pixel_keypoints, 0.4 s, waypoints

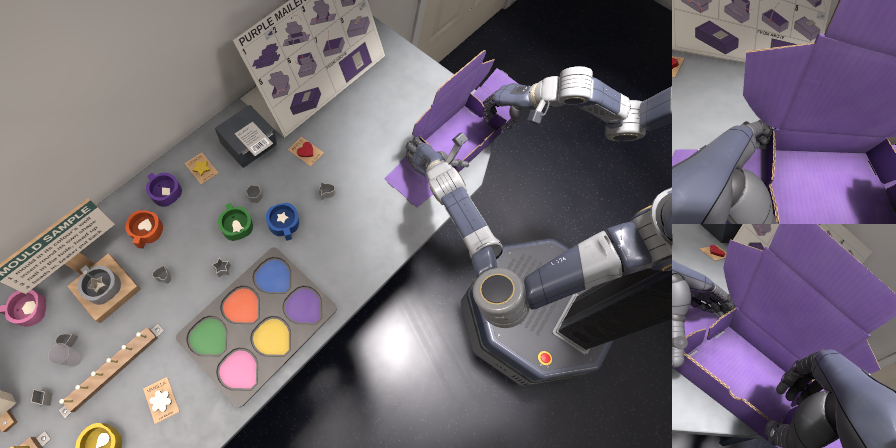R 425 -270 1299, -4 45 89, -77 -59 26, 32, tips 15 23 125, 21 70 125, 4 70 125, -12 71 122, -27 73 109. L 283 -195 1327, 55 -21 81, 78 47 -41, 96, tips 14 31 112, 21 -123 113, 4 -123 115, -13 -124 110, -29 -118 91. Base. Camera 1183, 1 -40 -92

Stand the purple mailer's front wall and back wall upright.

R690283492678335498657322490t500499500i500500500m500500500r500500500l500500500 L585398501621405502585378501t500496503i500503502m500502501r500506504l501504503 B500500500
